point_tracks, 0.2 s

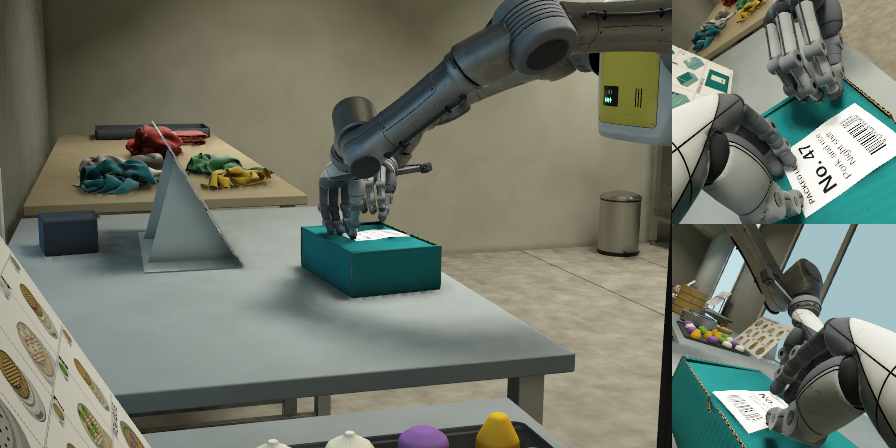R 86 -27 1750, -3 84 -54, -33 -52 -79, 13, tips 16 37 134, 25 65 135, 6 65 135, -12 66 131. L 24 9 1667, 7 97 23, 36 19 -91, 23, tips 15 -31 134, 24 -70 135, 6 -70 135, -12 -71 131. Base. Camera 1182, 0 -98 -18
0: (379.6, 159.6, 1.815)
1: (381.6, 213.7, 1.762)
2: (376.7, 204.7, 1.737)
3: (0.016, 0.037, 0.134)
4: (0.025, 0.065, 0.135)
5: (0.006, 0.065, 0.135)
6: (-0.012, 0.066, 0.131)
10: (343.4, 163.8, 1.640)
11: (352.2, 230.2, 1.648)
12: (343.4, 225.6, 1.687)
13: (0.015, -0.031, 0.134)
14: (0.024, -0.070, 0.135)
15: (0.006, -0.070, 0.135)
16: (-0.012, -0.071, 0.131)
base: (0.000, 0.000, 0.000)

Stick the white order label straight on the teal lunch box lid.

0: (375.9, 156.1, 1.815)
1: (377.1, 212.1, 1.771)
2: (373.4, 204.5, 1.745)
3: (0.016, 0.038, 0.133)
4: (0.025, 0.064, 0.135)
10: (343.3, 166.4, 1.640)
11: (352.9, 233.0, 1.645)
12: (343.2, 228.0, 1.688)
13: (0.015, -0.029, 0.134)
15: (0.006, -0.074, 0.137)
16: (-0.012, -0.072, 0.131)
